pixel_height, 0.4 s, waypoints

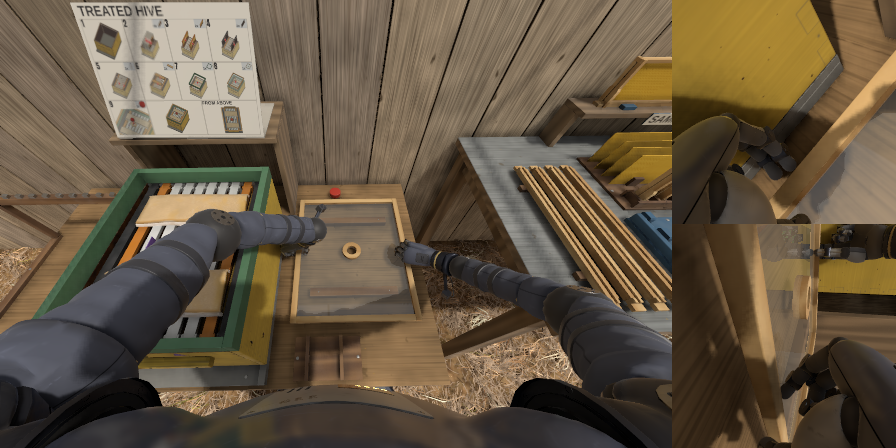R 255 783 447, -8 64 76, -100 -9 -3, 23, tips 15 20 124, 15 73 125, 6 43 74, -10 40 66, -21 39 59. L -139 781 440, 9 100 0, 95 -9 -30, 38, tips 15 -20 124, 23 -73 126, 6 -73 125, -10 -40 66, -21 -39 60. Base. Head 0 54. Camera 804, 0 81 58, 100 0 0

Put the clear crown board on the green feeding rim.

R404249020500500500491t500507500i500495500m500500500r500500500l500500500 L297250021500500500478t500494500i500509500m500508500r500500500l500500500 B500500500
